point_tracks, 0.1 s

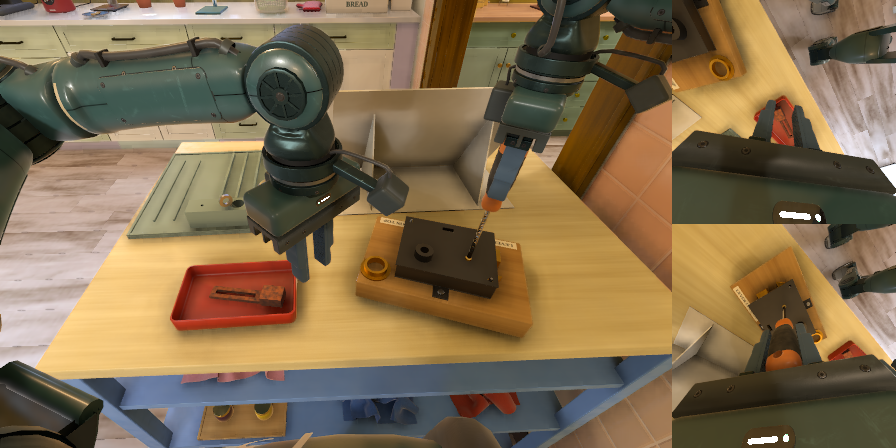R 212 -54 412, -1 74 67, -53 57 -63, 33. L -29 45 382, 0 74 67, -69 49 -53, 25. Base. Head 19 42. Camera 461, 0 -74 -67
0: (542.8, 83.3, 0.331)
1: (505.8, 170.8, 0.429)
2: (497.2, 190.9, 0.395)
10: (303.8, 176.2, 0.301)
11: (296.5, 271.7, 0.370)
12: (324.0, 250.8, 0.394)
base: (0.000, 0.000, 0.000)
head: (0.340, 0.733)

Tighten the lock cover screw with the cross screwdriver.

0: (539.3, 89.3, 0.336)
1: (505.3, 182.4, 0.419)
2: (495.1, 187.1, 0.411)
10: (304.1, 176.1, 0.302)
11: (296.7, 271.5, 0.371)
12: (324.2, 250.7, 0.395)
head: (0.338, 0.732)
